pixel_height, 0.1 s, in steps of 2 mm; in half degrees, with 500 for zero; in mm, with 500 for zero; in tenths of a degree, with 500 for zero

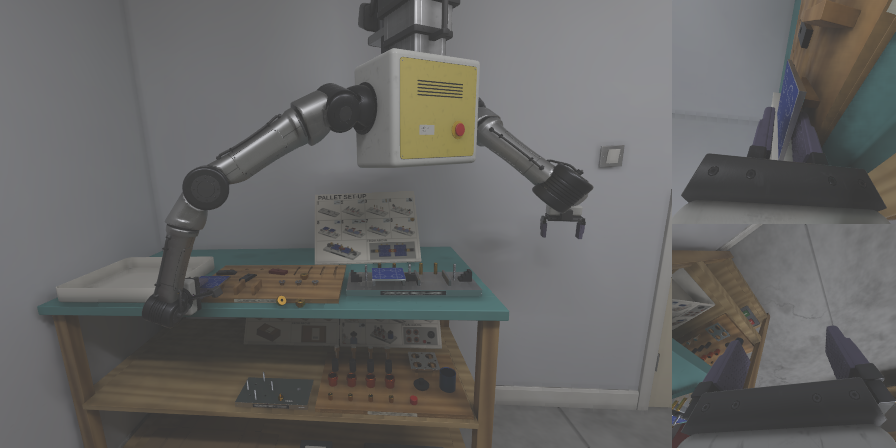R 781 290 1085, -1 100 0, 93 1 -37, 94. L -425 359 901, 10 6 99, -1 100 -6, 24. Base. Camera 1228, -1 20 98, 100 4 0

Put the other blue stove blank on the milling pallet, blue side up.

R560233469500500500500 L200286434500500500476
